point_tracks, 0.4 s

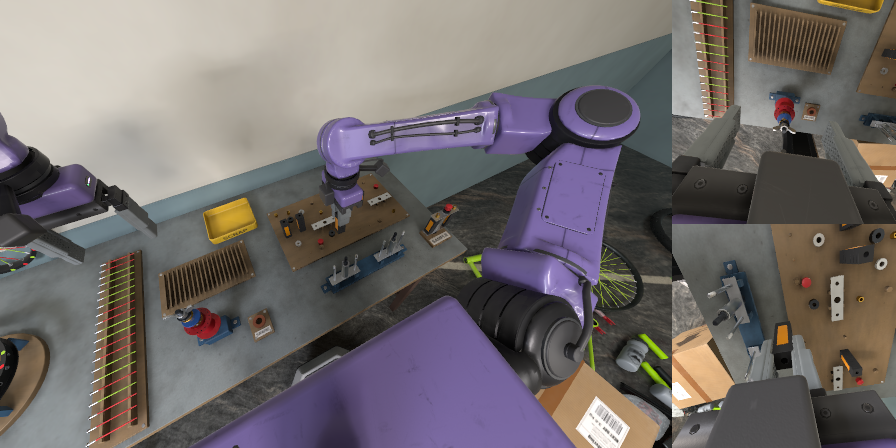R 11 -19 557, 0 58 82, -47 -72 51, 21. L -357 26 359, 0 58 82, 89 -37 26, 94. Base. Head -27 55. Camera 620, 0 -58 -82
0: (340.7, 179.7, 0.459)
1: (343.5, 221.0, 0.546)
2: (335.6, 209.6, 0.567)
10: (28.8, 185.8, 0.261)
11: (151.6, 226.1, 0.374)
12: (69.4, 253.8, 0.344)
base: (0.000, 0.000, 0.000)
head: (-0.470, 0.953)

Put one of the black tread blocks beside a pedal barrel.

0: (333.2, 209.9, 0.383)
1: (337.1, 251.0, 0.472)
2: (330.1, 239.5, 0.489)
10: (28.3, 186.1, 0.261)
11: (151.4, 226.3, 0.374)
12: (69.2, 253.9, 0.344)
